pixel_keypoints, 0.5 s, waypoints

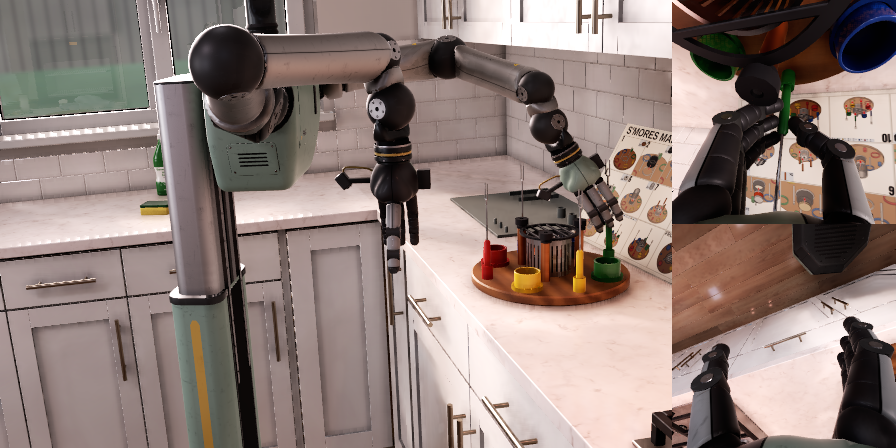R 101 41 1310, 6 96 26, 15 -26 95, 126, tips 0 -75 145, 23 74 147, 0 74 147, -23 74 147. L 566 -10 1678, 55 83 11, 7 -17 98, 9, tips 0 13 145, 23 -10 145, 0 -13 147, -23 -10 145. Base. Camera 573, -7 -96 -26

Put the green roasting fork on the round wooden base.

R557429500556556500563517500t500500500i500500500m500500500r500500500 L738431502765501499768503505t500497499i500500500m500507497r500500500 B500500500
